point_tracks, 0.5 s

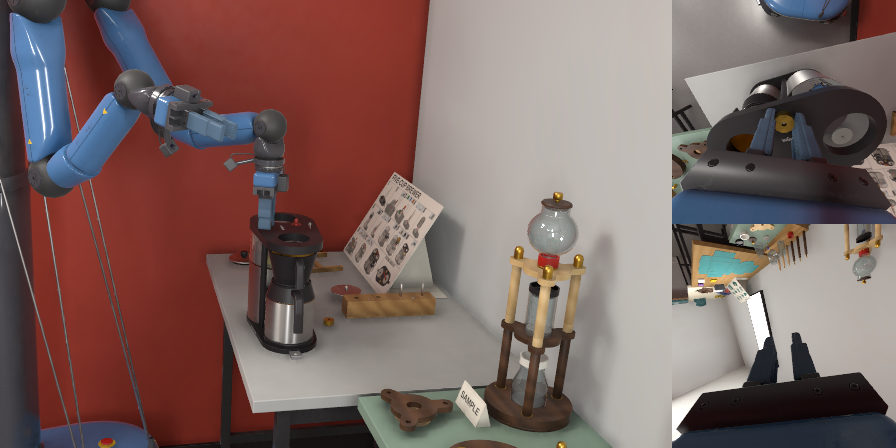R -196 -163 1372, 81 40 -44, 54 -20 82, 23. L -161 -5 1816, -6 96 27, 12 -27 96, 26. Base. Camera 781, 7 -96 -28
0: (173.5, 107.0, 1.424)
1: (214.7, 131.1, 1.354)
2: (230.9, 128.6, 1.390)
10: (267.5, 170.2, 1.783)
11: (267.4, 218.4, 1.838)
12: (263.3, 223.6, 1.794)
base: (0.000, 0.000, 0.000)

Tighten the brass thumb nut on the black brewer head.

0: (173.6, 106.7, 1.425)
1: (214.7, 130.9, 1.355)
2: (230.9, 128.4, 1.390)
10: (267.4, 170.3, 1.783)
11: (273.4, 220.8, 1.823)
12: (257.0, 221.4, 1.810)
